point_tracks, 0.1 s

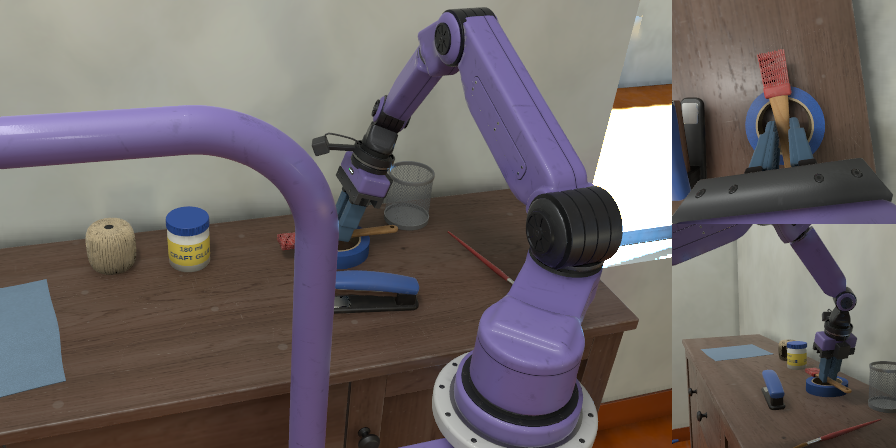R 8 9 1324, -37 84 41, -30 -52 79, 18. Camera 754, 5 -84 -53
0: (366.9, 166.3, 1.274)
1: (343.1, 234.2, 1.309)
2: (336.1, 222.2, 1.339)

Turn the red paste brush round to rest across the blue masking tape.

0: (366.9, 166.3, 1.274)
1: (345.5, 238.3, 1.299)
2: (333.9, 218.4, 1.349)
